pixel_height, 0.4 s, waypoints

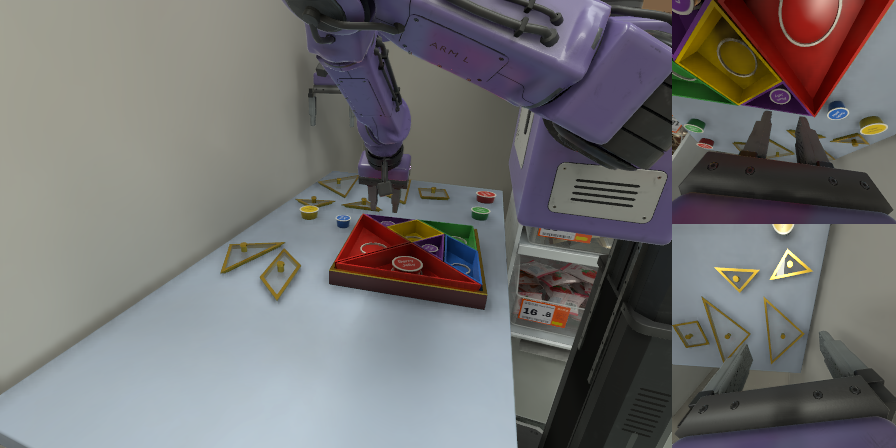R -8 153 1037, 0 100 0, -100 0 10, 94. L 108 280 752, 12 89 45, -96 -1 27, 35. Base. Camera 355, 1 40 92, 100 -1 0

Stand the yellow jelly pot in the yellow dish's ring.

R331121201 L339186091470495507500 B500500500
